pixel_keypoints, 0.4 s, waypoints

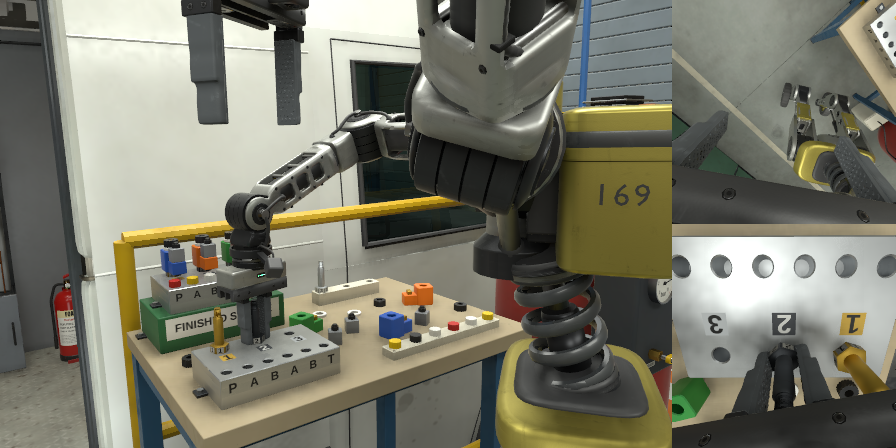R -137 186 892, 2 99 17, -69 14 -71, 27. L -66 -94 432, 2 99 17, 37 -17 91, 110. Base. Camera 391, -2 -99 -17

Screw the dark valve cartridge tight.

R416559500431662478407660522 L412117500
